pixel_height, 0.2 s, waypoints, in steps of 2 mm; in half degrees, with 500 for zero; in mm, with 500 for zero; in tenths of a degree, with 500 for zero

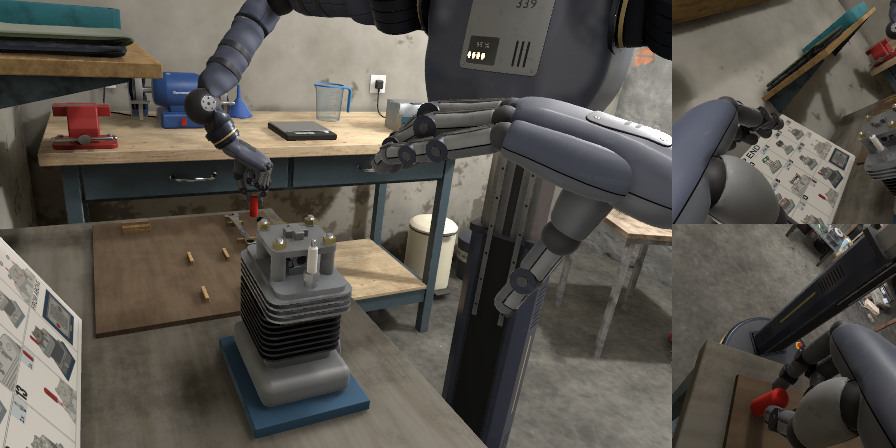R -156 372 1079, 0 100 0, 99 0 13, 3, tips 15 34 124, 18 61 126, 7 43 64, -9 41 57, -21 40 52. L 90 120 320, -51 76 40, 60 65 -47, 96, tips 15 12 123, 21 -106 124, 4 -107 125, -13 -107 121, -28 -103 103. Base. Camera 1286, 3 36 93, 100 -7 0

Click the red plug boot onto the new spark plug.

R252196457500500500497t504521492i502479492m500501498r499501499l500500500 L456224583t500499501i500500500m500501500l500498500 B500500500
